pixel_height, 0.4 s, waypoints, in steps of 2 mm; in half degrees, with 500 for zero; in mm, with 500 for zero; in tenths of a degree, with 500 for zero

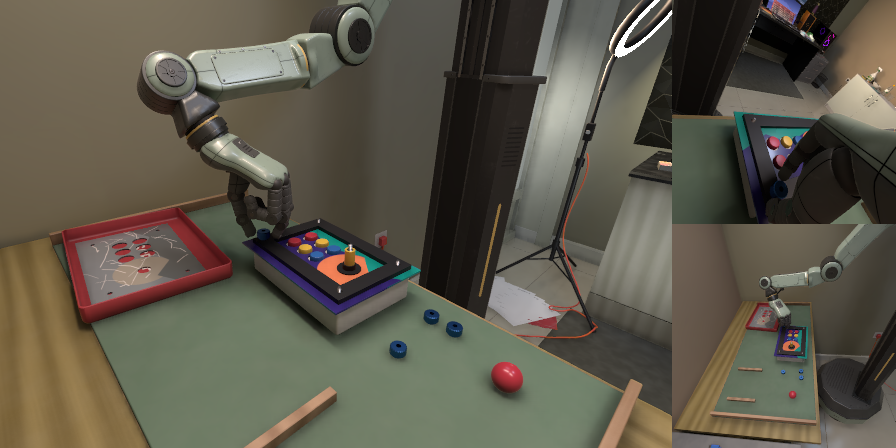R -117 272 582, 0 100 0, 100 0 -8, 13, tips 19 33 148, 20 79 150, 8 52 90, -13 48 80. Base. Camera 1166, 1 41 91, 100 -3 0

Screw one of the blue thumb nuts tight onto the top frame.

R262227447500504500490t500505500i501493500m500500500r500500500 B500500500
